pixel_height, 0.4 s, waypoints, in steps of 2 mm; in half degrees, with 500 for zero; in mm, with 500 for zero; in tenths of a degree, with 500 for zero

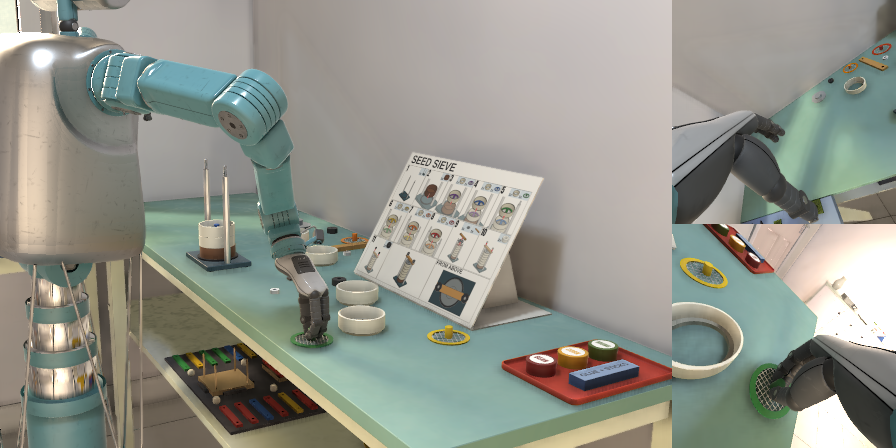R -43 489 1348, 0 100 0, 47 0 -88, 7, tips 15 35 124, 23 59 125, 6 56 125. L -561 174 2145, 0 100 0, -72 0 -69, 96, tips 15 12 123, 24 -106 124, 7 -106 125. Base. Camera 1273, 0 21 98, 100 0 0

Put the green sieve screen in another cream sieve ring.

R317309410500500500493t500505498i500497499m500497499 L127116550t500500500i500500500m500500500
